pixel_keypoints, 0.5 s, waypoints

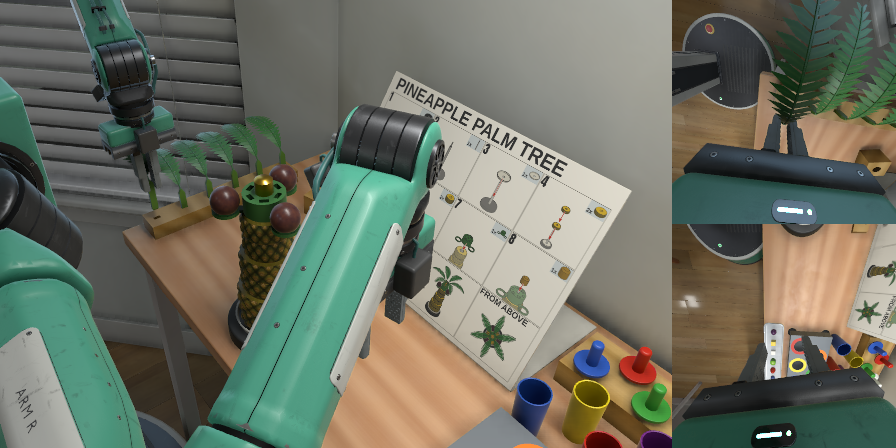R 43 106 655, -1 79 61, 63 -47 61, 51. L -322 -73 1102, 4 82 57, 79 -37 48, 10. Camera 727, 0 -79 -61

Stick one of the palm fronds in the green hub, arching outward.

R547517500 L335260315355372332344381331
